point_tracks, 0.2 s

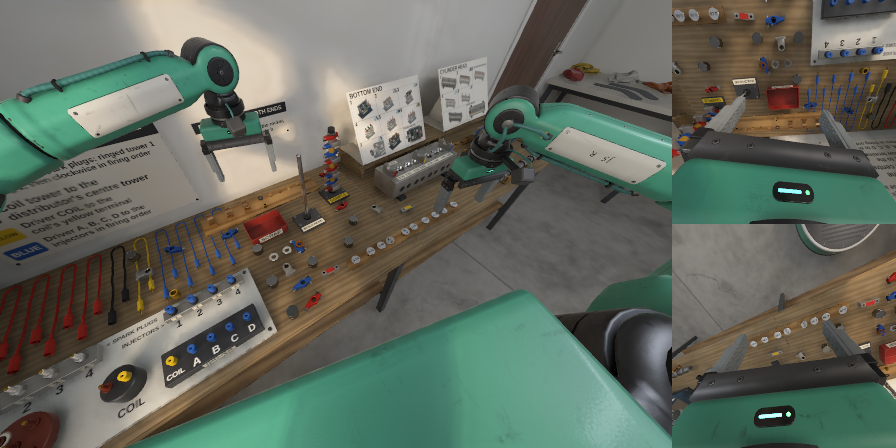R 298 -53 540, 0 66 75, -94 25 -22, 110. L -212 -128 534, 0 66 75, -94 25 -22, 110. Base. Camera 1478, 0 -65 -76
0: (483.4, 157.4, 0.449)
1: (480.2, 195.1, 0.554)
2: (435.6, 207.4, 0.526)
10: (228.1, 118.6, 0.443)
11: (217.3, 174.9, 0.520)
12: (273.6, 164.2, 0.548)
base: (0.000, 0.000, 0.000)

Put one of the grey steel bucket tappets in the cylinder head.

0: (483.0, 157.3, 0.449)
1: (479.9, 195.0, 0.553)
2: (435.3, 207.3, 0.525)
10: (225.0, 120.7, 0.446)
11: (214.7, 176.1, 0.523)
12: (270.9, 165.9, 0.550)
